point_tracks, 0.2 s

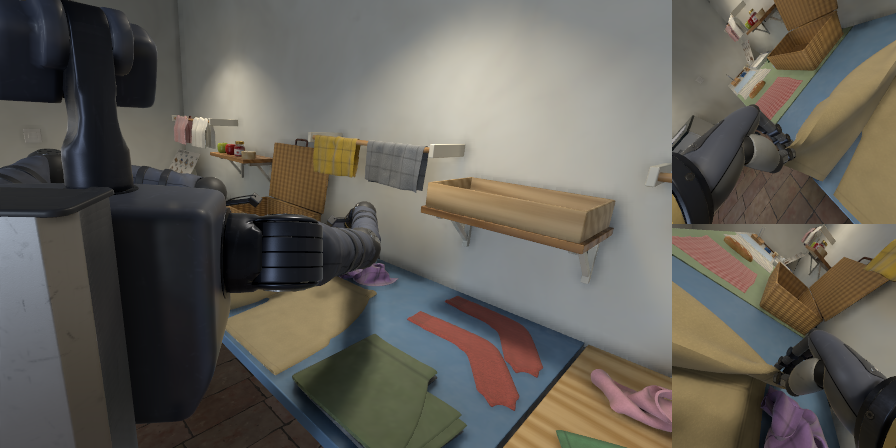R -12 84 1292, -18 86 48, -49 -50 71, 2, tips 15 35 125, 21 52 126, 3 51 126, -13 47 122, -28 49 109. L -313 59 1005, -9 90 43, 26 44 -86, 0, tips 18 -35 124, 22 -49 125, 6 -49 125, -13 -47 122, -28 -49 109. Base. Camera 556, 5 -96 -27
0: (337.9, 217.2, 1.234)
1: (333.2, 248.7, 1.284)
2: (330.2, 245.2, 1.299)
3: (0.015, 0.035, 0.125)
4: (0.021, 0.052, 0.126)
5: (0.003, 0.051, 0.126)
6: (-0.013, 0.047, 0.122)
7: (-0.028, 0.049, 0.109)
10: (218.1, 204.2, 0.953)
11: (220.0, 246.5, 0.996)
12: (220.1, 242.9, 1.013)
13: (0.018, -0.035, 0.124)
14: (0.022, -0.049, 0.125)
15: (0.006, -0.049, 0.125)
16: (-0.013, -0.047, 0.122)
17: (-0.028, -0.049, 0.109)
base: (0.000, 0.000, 0.000)

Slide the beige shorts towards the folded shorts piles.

0: (337.2, 216.8, 1.236)
1: (332.3, 248.1, 1.287)
2: (329.6, 245.0, 1.301)
3: (0.020, 0.071, 0.108)
4: (0.019, 0.029, 0.115)
5: (0.005, 0.041, 0.120)
6: (-0.012, 0.047, 0.122)
10: (217.5, 203.9, 0.954)
11: (219.4, 246.3, 0.997)
12: (219.5, 242.7, 1.014)
13: (0.020, -0.070, 0.107)
14: (0.018, -0.029, 0.115)
15: (0.005, -0.040, 0.120)
16: (-0.012, -0.047, 0.122)
base: (-0.001, 0.000, 0.000)
